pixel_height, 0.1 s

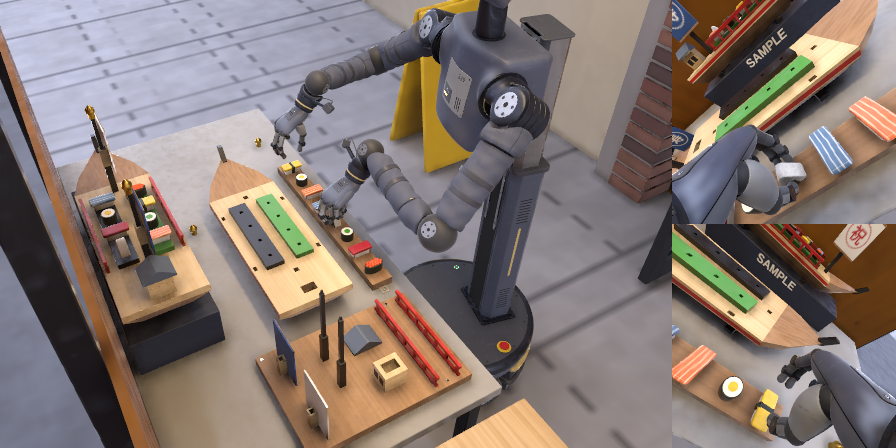R -151 1119 1572, -1 100 0, -87 -1 -49, 42, tips 15 19 124, 24 76 125, 7 75 126, -10 40 66, -21 39 60. L -21 1180 1336, 0 100 0, 87 0 48, 23, tips 15 -28 124, 24 -66 125, 6 -65 125, -10 -40 66, -22 -39 60. Base. Camera 1205, -1 67 74, 100 1 0

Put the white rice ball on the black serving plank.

R290150087500500500501t500500500i500500500m500500500r500500500l500500500 L333216026500500500493t500496500i500504500m500505500r500500501l500500500 B500500500
